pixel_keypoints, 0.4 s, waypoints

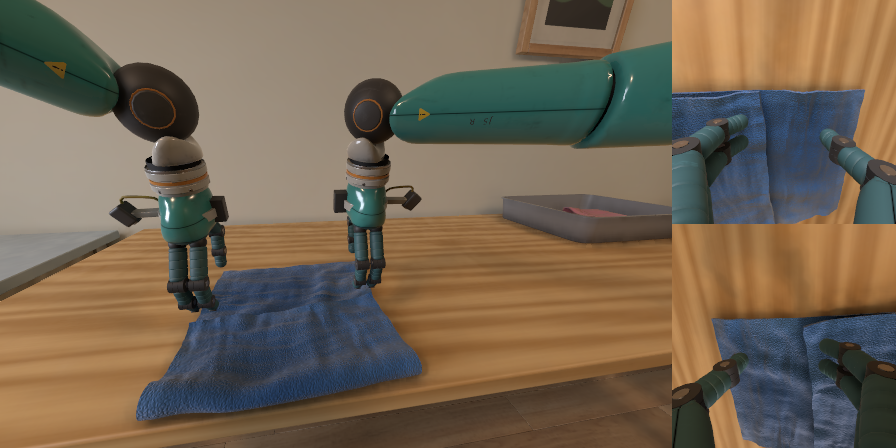R 39 65 409, -3 85 52, 15 52 -84, 71, tips 0 -45 146, 12 43 147, -12 44 147. L -187 82 357, -3 86 51, -14 -51 85, 72, tips 0 45 145, 12 -44 147, -12 -44 147. Base. Head -9 17. Camera 262, 0 -96 -29

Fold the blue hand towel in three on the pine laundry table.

R527461508516533501527581512t500500500i500500500m500499500 L355475509385553501367614513t500500500i500500500m500500500 B597502499 E500500
